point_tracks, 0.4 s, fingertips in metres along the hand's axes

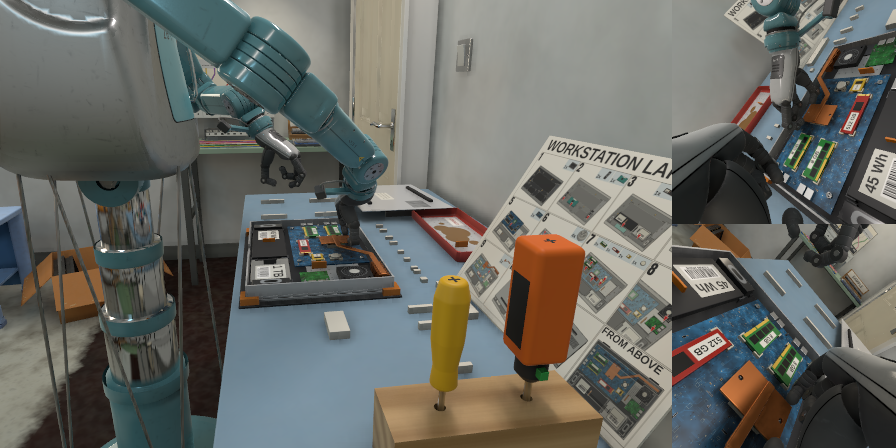R 28 37 967, 7 94 33, -20 -31 93, 23, tips 16 20 107, 17 73 108, 6 44 68. L -124 -83 1057, -1 95 30, -96 -9 26, 17, tips 17 -24 106, 17 -69 108, 6 -43 75. Base. Camera 348, 0 -95 -30
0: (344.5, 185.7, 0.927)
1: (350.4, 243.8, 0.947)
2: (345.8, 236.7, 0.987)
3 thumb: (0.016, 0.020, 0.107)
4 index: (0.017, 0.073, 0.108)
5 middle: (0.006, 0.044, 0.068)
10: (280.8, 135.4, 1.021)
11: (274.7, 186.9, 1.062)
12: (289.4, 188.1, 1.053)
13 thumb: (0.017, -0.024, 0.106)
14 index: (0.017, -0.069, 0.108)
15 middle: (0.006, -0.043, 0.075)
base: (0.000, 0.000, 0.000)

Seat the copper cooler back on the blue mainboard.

0: (344.4, 187.1, 0.928)
1: (350.5, 245.3, 0.947)
2: (345.7, 237.9, 0.989)
3 thumb: (0.016, 0.018, 0.107)
4 index: (0.017, 0.075, 0.108)
10: (280.8, 135.4, 1.021)
11: (274.6, 186.9, 1.062)
12: (289.5, 188.1, 1.052)
14 index: (0.017, -0.070, 0.107)
